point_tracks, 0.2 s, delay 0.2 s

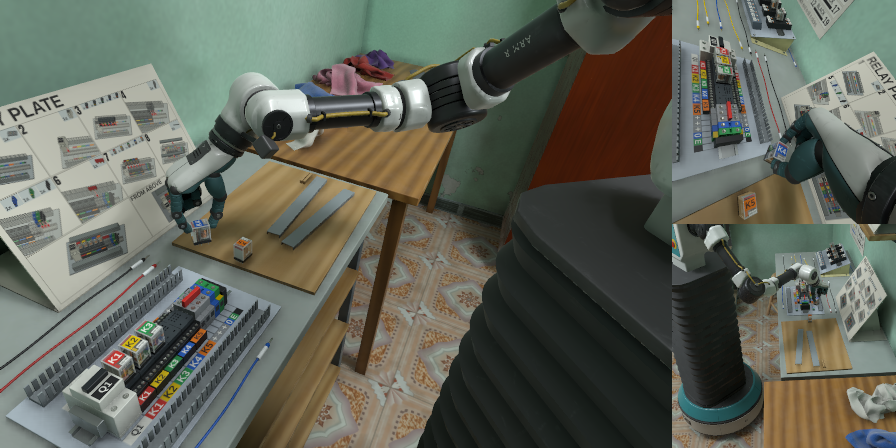R -228 -1 703, -11 81 57, -89 18 -42, 14, tips 15 25 124, 16 63 126, 7 45 63, -10 42 56, -22 41 51. Base. Camera 1322, 11 -81 -57
0: (190.6, 157.0, 0.634)
1: (207.3, 220.8, 0.710)
2: (186.1, 224.4, 0.696)
3: (0.015, 0.025, 0.124)
4: (0.016, 0.063, 0.126)
5: (0.007, 0.045, 0.063)
6: (-0.010, 0.042, 0.056)
7: (-0.022, 0.041, 0.051)
base: (0.000, 0.000, 0.000)

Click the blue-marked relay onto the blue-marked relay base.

0: (166.9, 186.1, 0.554)
1: (182.6, 257.9, 0.623)
2: (168.7, 256.4, 0.622)
3: (0.017, 0.041, 0.120)
4: (0.018, 0.048, 0.121)
6: (-0.010, 0.043, 0.056)
7: (-0.022, 0.042, 0.051)
